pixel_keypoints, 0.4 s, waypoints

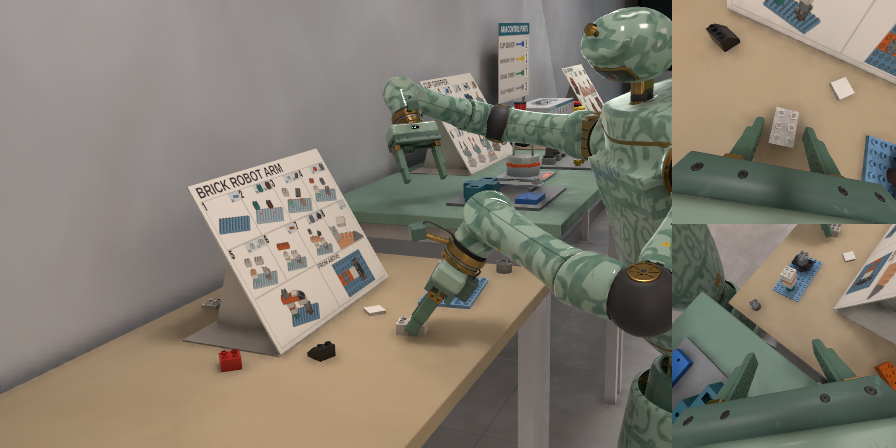R 194 -107 1655, 24 91 -33, -94 13 -32, 77. L 133 158 1245, -50 79 36, 28 -24 93, 54. Base. Camera 1230, -5 -97 -23

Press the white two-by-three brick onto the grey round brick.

R572355500 L620559500582634491576651510 B500500500
